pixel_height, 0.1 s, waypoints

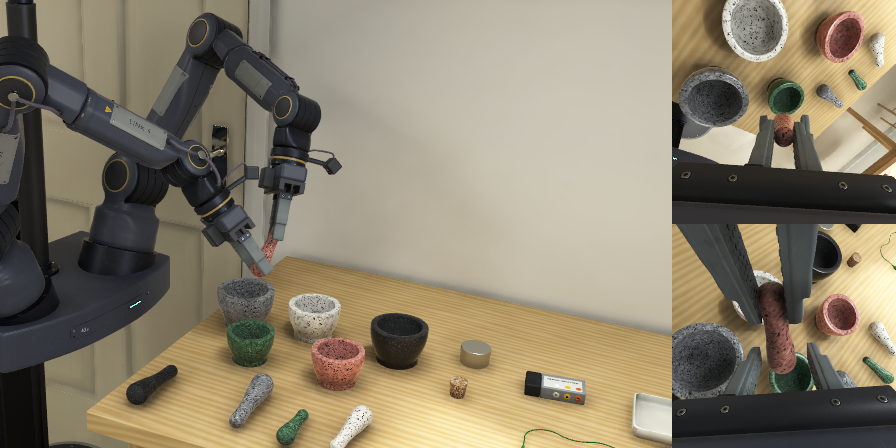R -99 591 1409, 60 80 -4, 38 -33 -86, 50. L -74 539 1442, -11 90 -42, 30 -38 -88, 19. Camera 747, 2 34 94, 100 -6 0

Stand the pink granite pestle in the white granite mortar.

R257265158500500500516 L276233208499499501481
